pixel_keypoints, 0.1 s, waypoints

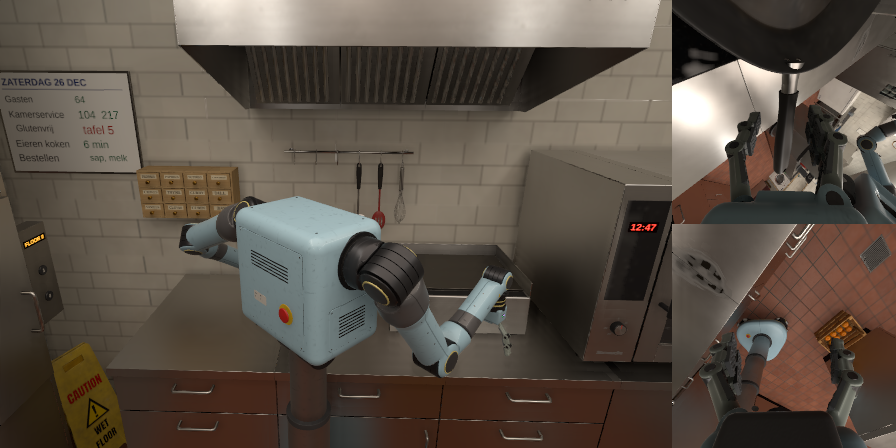R 466 375 1264, -1 95 33, 69 24 -69, 104. L -220 333 1609, 60 78 -17, 73 -62 -28, 60. Camera 963, 1 -95 -33

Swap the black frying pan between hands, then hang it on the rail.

R654629500631666500668693500 L421596500448614501437636499
